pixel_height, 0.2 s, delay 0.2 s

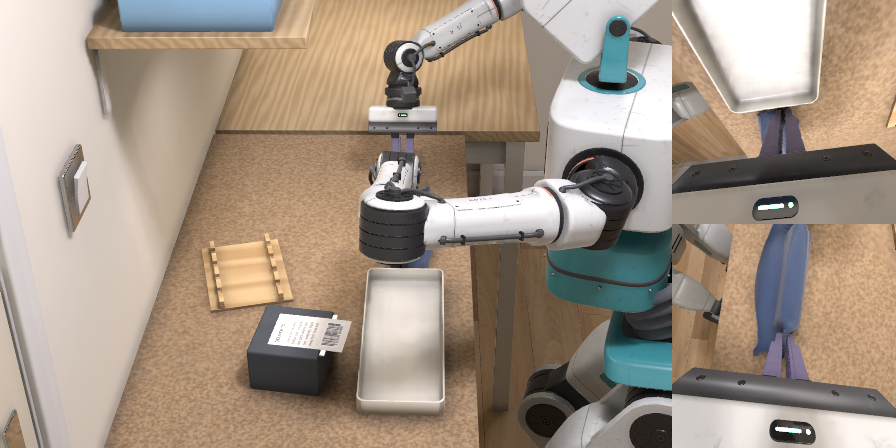R 88 1116 1842, -3 93 -38, -100 0 7, 7. L 71 1115 1607, 2 93 38, -100 0 7, 6. Base. Camera 1133, -2 54 84, 100 4 0

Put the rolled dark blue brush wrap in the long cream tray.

R402192018500500500494 L399262018500500500499 B500500500
